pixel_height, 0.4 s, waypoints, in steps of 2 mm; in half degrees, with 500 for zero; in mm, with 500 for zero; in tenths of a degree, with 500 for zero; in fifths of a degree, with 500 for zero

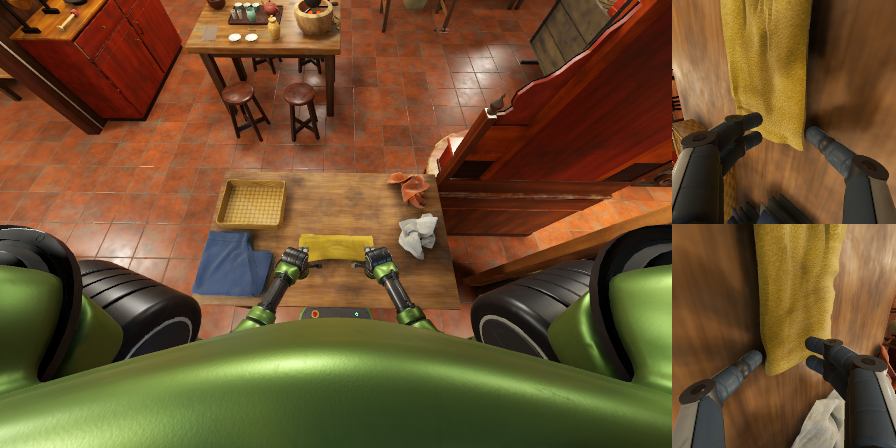R 145 978 274, 0 82 57, -1 -57 82, 47, tips 0 -33 145, 12 31 146, -12 31 147. L -140 978 272, 0 82 57, 0 57 -82, 47, tips 0 33 145, 12 -31 147, -12 -31 147. Base. Head 0 66. Camera 1813, 0 91 41, 100 0 0

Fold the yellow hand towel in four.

R367256419499501500499t500501500i500500500m500499500 L304257419500500500499t500500501i500501500m500500500 B500500500 E501500
